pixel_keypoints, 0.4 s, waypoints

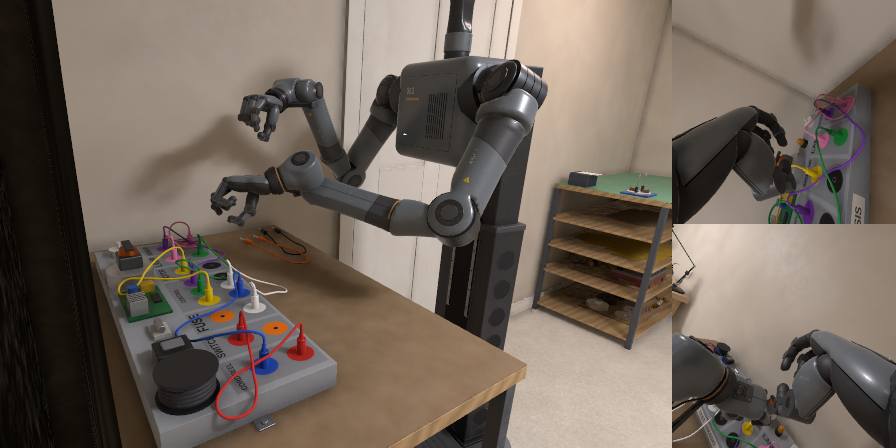R -188 -210 957, -21 94 -27, -30 -32 -90, 9, tips 17 29 108, 26 64 109, 6 44 75, -13 40 67. L -261 -13 930, -53 84 -10, 85 52 -11, 9, tips 18 -28 107, 26 -64 109, 6 -44 75, -13 -40 67. Base. Camera 408, 4 -96 -28

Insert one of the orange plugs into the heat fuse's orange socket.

R433301500424372503416360497t500500500i500500501m500500500r500500500 L436427553424498575413492561t500500500i500500500m500500500r500500500 B500500500
